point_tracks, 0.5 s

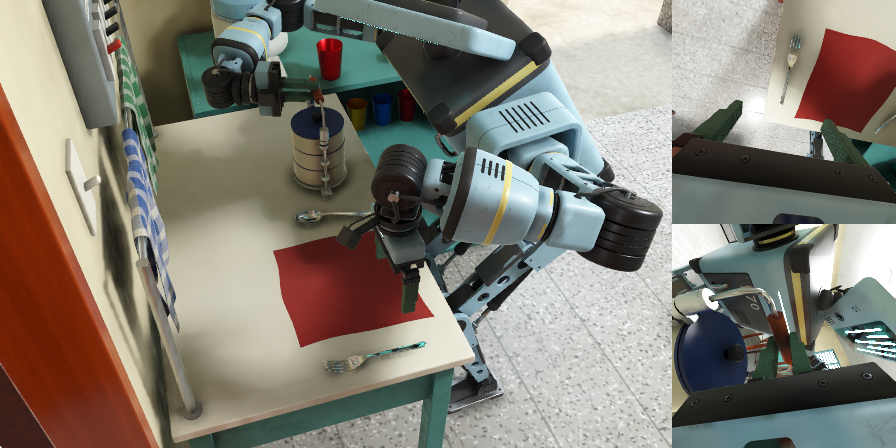R -47 -287 1441, 99 5 -9, -2 -73 -69, 17. L 94 86 1067, 3 72 69, -28 -66 70, 110. Base. Camera 1145, -3 -72 -69
0: (258.2, 87.8, 1.452)
1: (313.4, 97.2, 1.454)
2: (312.6, 82.2, 1.428)
10: (396.4, 222.2, 0.984)
11: (380.5, 248.7, 1.112)
12: (408.5, 306.9, 1.021)
base: (0.000, 0.000, 0.000)

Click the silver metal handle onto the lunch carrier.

0: (259.2, 89.2, 1.455)
1: (314.1, 95.0, 1.451)
2: (313.7, 86.9, 1.437)
10: (396.6, 222.4, 0.984)
11: (380.6, 248.8, 1.112)
12: (408.7, 307.0, 1.021)
